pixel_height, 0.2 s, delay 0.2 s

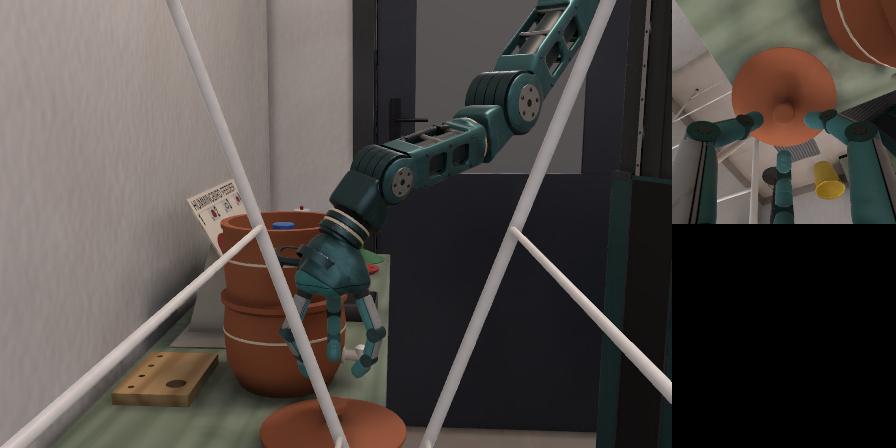R -5 314 830, 0 100 0, 87 0 49, 54, tips 0 -35 153, 30 18 152, -30 18 152. Base. Camera 418, 0 17 99, 100 1 0

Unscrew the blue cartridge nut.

R332332141t500500500i501500500m499500500 B500500500
